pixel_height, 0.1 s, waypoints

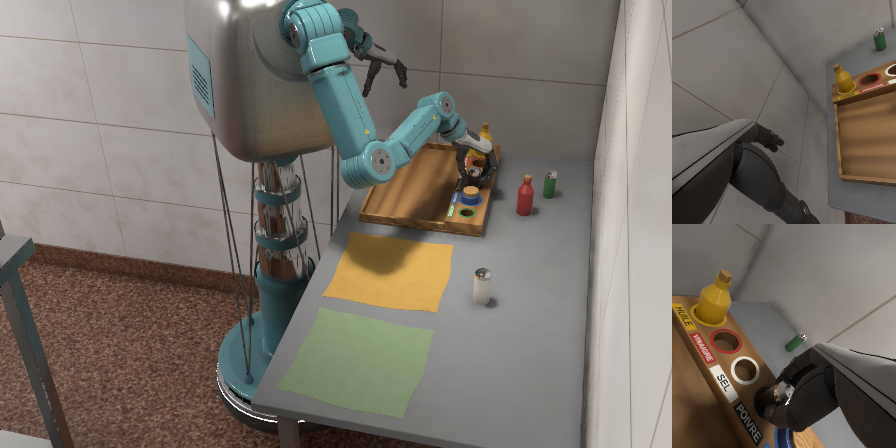R 308 1076 1762, 0 100 0, 100 0 0, 28, tips 15 24 125, 21 68 126, 3 67 126. L 100 980 2075, 1 100 1, -91 1 -42, 96, tips 15 12 123, 21 -106 124, 4 -106 125. Base. Camera 1147, -2 57 82, 100 3 0

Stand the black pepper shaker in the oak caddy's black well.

R478158118501502500517t500490500i500512500m500512500 L384087167499500501500 B500500500
